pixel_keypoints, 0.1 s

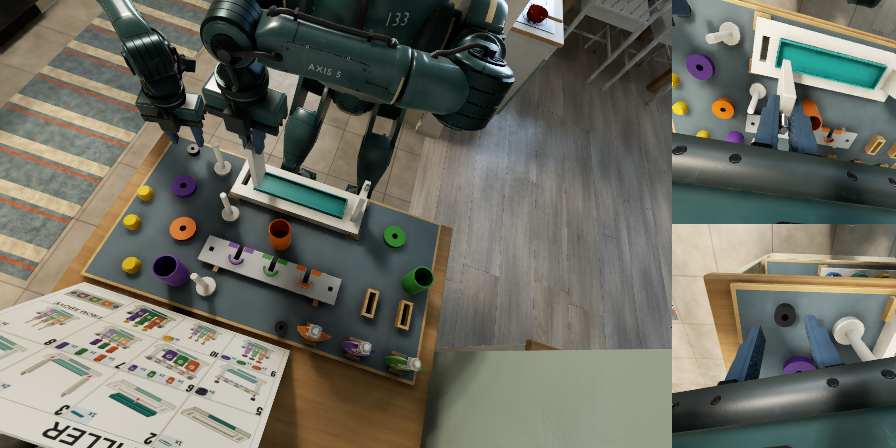R -334 -191 684, -15 39 91, 99 9 12, 44. L -146 -141 539, -14 39 91, 95 32 1, 11. Base. Camera 1416, 14 -39 -91

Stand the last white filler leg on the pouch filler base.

R333312500 L395297567412376554401371554 B500500500
